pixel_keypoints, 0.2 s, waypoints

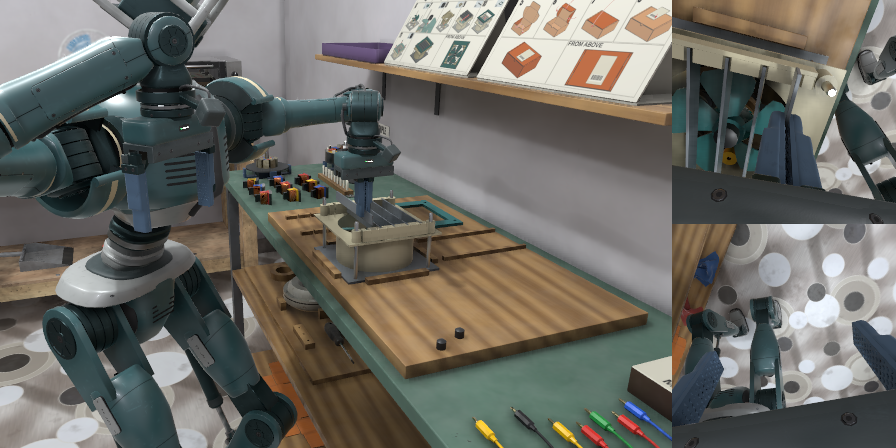R -207 -20 770, -1 94 33, -45 29 -84, 110. L 56 -29 1213, 0 95 32, -93 12 -35, 2. Base. Camera 1333, 1 -95 -33

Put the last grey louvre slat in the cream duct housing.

L525392503520478504528478502 B500500500
